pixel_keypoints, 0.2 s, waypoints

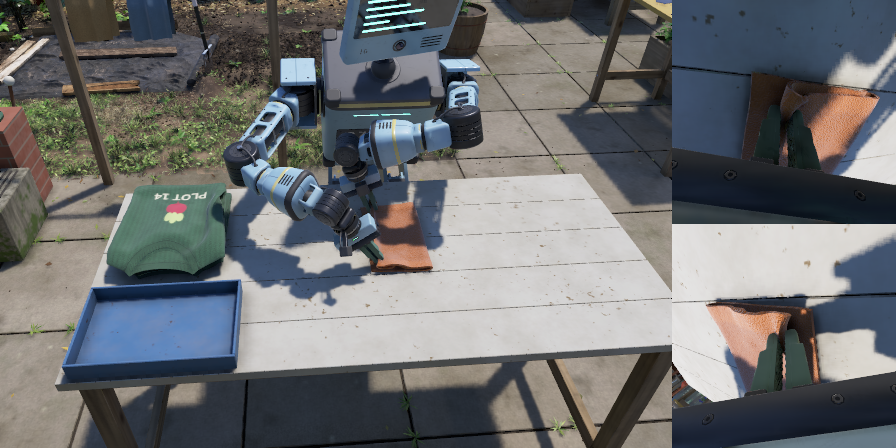R 107 85 1439, 58 60 55, -81 50 31, 5. L 104 -51 1608, 36 72 60, 93 -32 -16, 9. Base. Camera 1798, 0 -78 -63

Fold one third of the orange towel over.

R514506500545543499535552500 L521426500541469500529476501 B500501500
